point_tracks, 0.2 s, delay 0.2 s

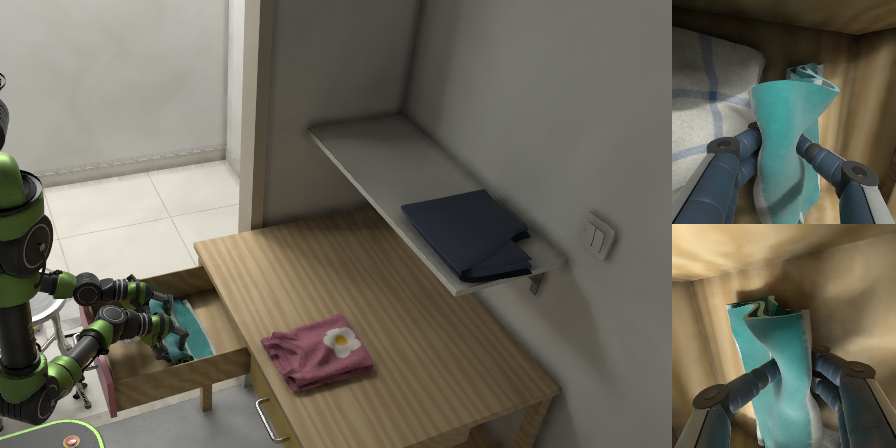R -430 343 1950, 35 60 72, -81 58 -9, 6, tips 0 -8 141, 12 16 147, -12 16 147. L -496 261 2051, 50 56 66, 82 -56 -15, 4, tips 0 14 145, 12 -7 148, -12 -8 147. Base. Camera 2104, 10 -81 -58
0: (153.8, 327.4, 1.863)
1: (181.1, 346.1, 1.951)
2: (173.1, 351.9, 1.949)
3: (0.000, -0.008, 0.141)
4: (0.012, 0.016, 0.147)
5: (-0.012, 0.016, 0.147)
10: (132.8, 293.2, 1.972)
11: (164.9, 311.8, 2.049)
12: (158.2, 316.4, 2.053)
13: (0.000, 0.014, 0.145)
14: (0.012, -0.007, 0.148)
15: (-0.012, -0.008, 0.147)
base: (0.000, 0.000, 0.000)

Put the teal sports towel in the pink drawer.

0: (155.9, 328.2, 1.867)
1: (182.4, 347.3, 1.955)
2: (176.4, 351.7, 1.954)
3: (0.000, 0.008, 0.134)
4: (0.012, -0.002, 0.139)
5: (-0.012, -0.003, 0.139)
10: (135.1, 293.4, 1.976)
11: (166.3, 312.3, 2.054)
12: (160.8, 316.0, 2.057)
13: (0.000, -0.009, 0.133)
14: (0.012, 0.014, 0.137)
15: (-0.012, 0.011, 0.138)
